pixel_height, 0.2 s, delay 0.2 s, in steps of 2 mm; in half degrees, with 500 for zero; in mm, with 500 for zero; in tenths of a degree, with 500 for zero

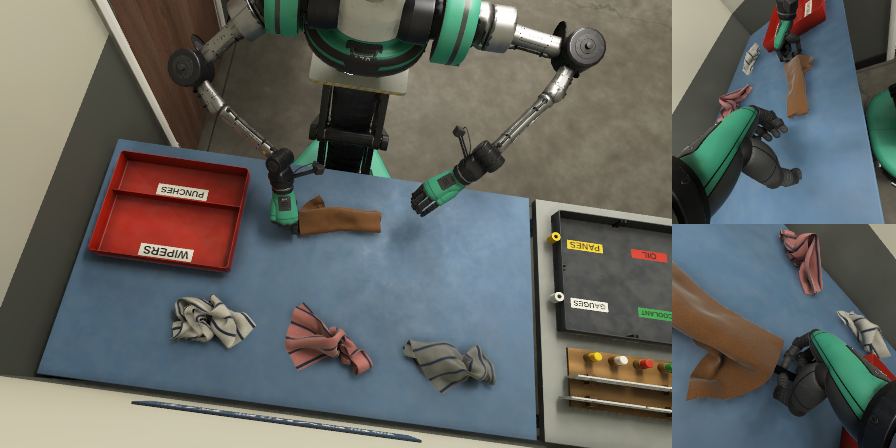R -45 1258 484, 3 100 4, 9 4 -99, 1, tips 17 34 106, 20 56 109, 7 45 63, -10 43 56, -22 42 51. L 337 1146 523, 0 100 -1, 92 0 38, 60, tips 15 -9 125, 21 -84 126, 4 -84 126, -13 -85 122, -28 -87 109. Base. Camera 2083, 6 93 36, 100 -7 0

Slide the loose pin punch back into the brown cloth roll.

R294221413500500500499t500507497i501492496m500500500r500500500l500500500 L427197468500500500501t500500500i500500500m500500500r501500500l500500500 B500500500
